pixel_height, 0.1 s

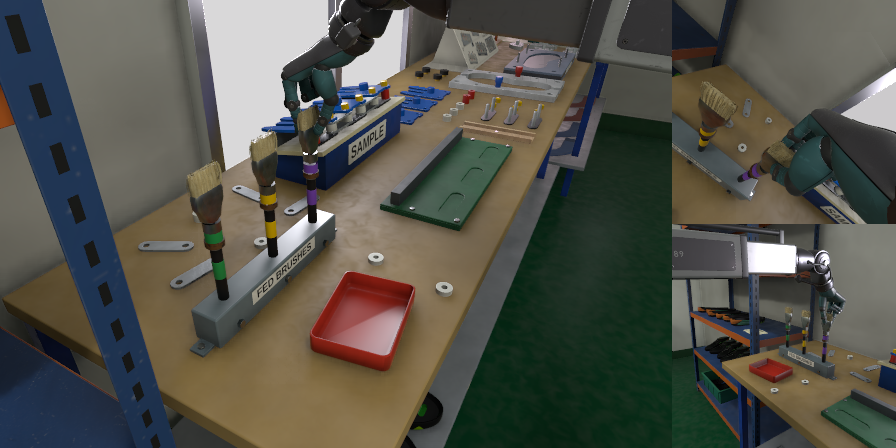R -42 259 696, 0 100 0, -90 0 44, 11, tips 15 33 122, 24 59 122, 6 58 123, -8 29 64, -17 31 56. Camera 480, 0 53 85, 100 0 0

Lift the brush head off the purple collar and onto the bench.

R308123224500496500489t502520492i498490497m500489495r500500499l500500501
